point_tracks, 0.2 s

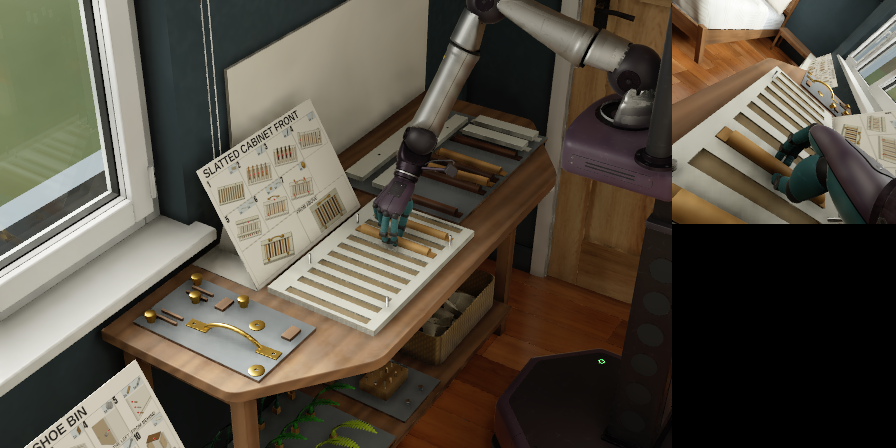R 141 30 2402, -2 84 54, -55 44 -71, 16, tips 15 32 124, 24 63 125, 6 63 125, -10 43 56, -22 42 51. Base. Camera 1382, -1 -83 -55
0: (397.8, 192.1, 2.338)
1: (398.8, 232.5, 2.415)
2: (390.9, 239.4, 2.390)
3: (0.015, 0.032, 0.124)
4: (0.024, 0.063, 0.125)
5: (0.006, 0.063, 0.125)
6: (-0.010, 0.043, 0.056)
7: (-0.022, 0.042, 0.051)
base: (0.000, 0.000, 0.000)

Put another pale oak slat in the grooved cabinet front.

0: (398.2, 191.4, 2.337)
1: (399.4, 231.5, 2.415)
2: (390.8, 239.0, 2.387)
3: (0.015, 0.030, 0.124)
4: (0.024, 0.065, 0.125)
5: (0.006, 0.065, 0.125)
6: (-0.011, 0.043, 0.056)
